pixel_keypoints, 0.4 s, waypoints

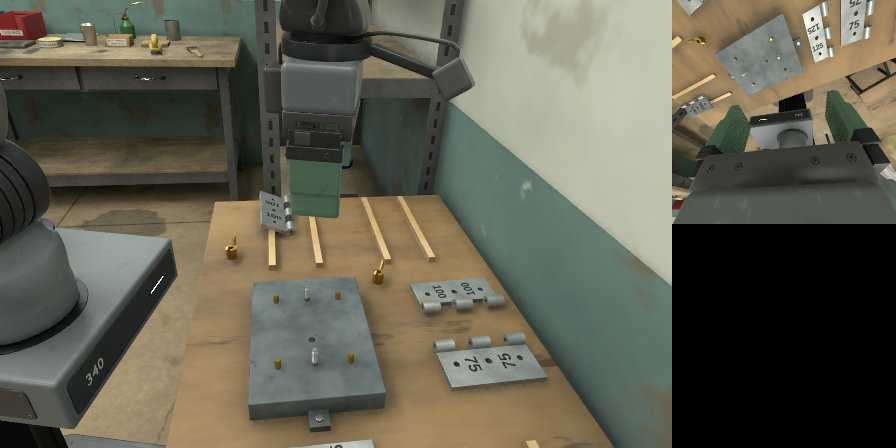R -11 -45 405, -3 85 52, -11 51 -85, 94. Base. Camera 1319, 3 -85 -52

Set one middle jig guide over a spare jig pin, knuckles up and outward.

R579335795561456721573521799
